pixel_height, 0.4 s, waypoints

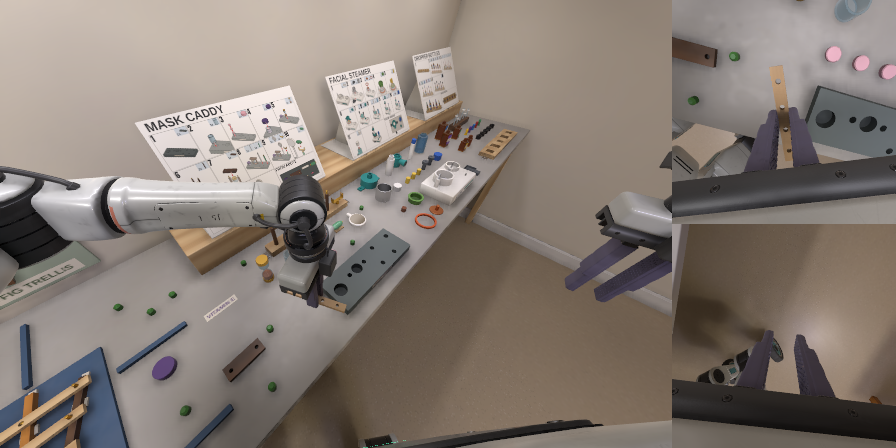R 430 345 194, 0 100 1, 86 0 -51, 30. L -45 452 231, 0 100 -1, 33 0 94, 15. Base. Head -7 45. Camera 543, 0 71 71, 100 0 0

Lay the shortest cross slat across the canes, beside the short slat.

R587286198 L314296090500500500485 B467499541
